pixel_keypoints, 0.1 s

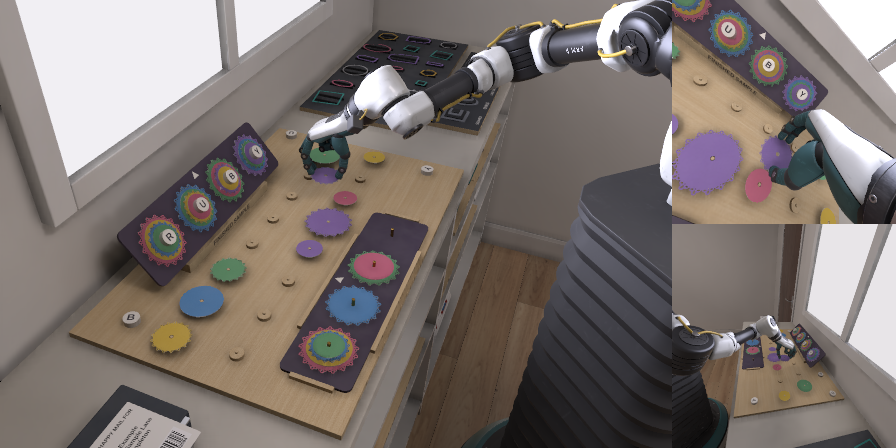R -22 -112 1242, -4 79 62, -93 -25 26, 44, tips 15 17 124, 24 75 125, 6 78 126, -10 42 56, -22 41 51. Base. Camera 756, 2 -79 -61

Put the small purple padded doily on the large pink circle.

R501360460512442465488437459t500508499i499499500m500494499r500500500l501499501 B500500500
